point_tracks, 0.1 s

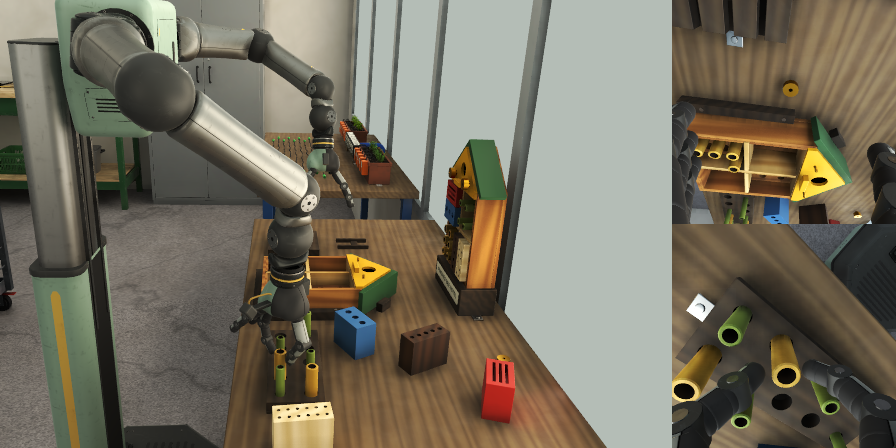R -101 234 1059, -10 92 38, -77 -31 55, 28, tips 0 -24 145, 23 102 129, 0 22 146, -23 101 130. L -34 -61 1602, 1 100 3, 99 -1 16, 126, tips 0 75 145, 23 -74 147, 0 -74 147, -23 -74 147. Base. Camera 659, 4 -94 -33
0: (284.7, 293.1, 1.013)
1: (289.6, 355.8, 1.046)
2: (270.8, 344.4, 1.072)
3: (0.000, -0.024, 0.145)
4: (0.023, 0.102, 0.129)
5: (0.000, 0.022, 0.146)
6: (-0.023, 0.101, 0.130)
10: (322.3, 157.9, 1.598)
11: (348.5, 201.0, 1.613)
12: (296.4, 201.3, 1.590)
13: (0.000, 0.075, 0.145)
14: (0.023, -0.074, 0.147)
15: (0.000, -0.074, 0.147)
16: (-0.023, -0.074, 0.147)
base: (0.000, 0.000, 0.000)

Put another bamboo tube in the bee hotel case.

0: (283.9, 292.6, 1.013)
1: (288.8, 355.4, 1.045)
2: (270.0, 343.9, 1.072)
6: (-0.023, 0.102, 0.130)
10: (322.0, 157.7, 1.597)
11: (348.2, 200.8, 1.613)
12: (296.2, 201.2, 1.590)
13: (0.000, 0.076, 0.145)
14: (0.023, -0.073, 0.147)
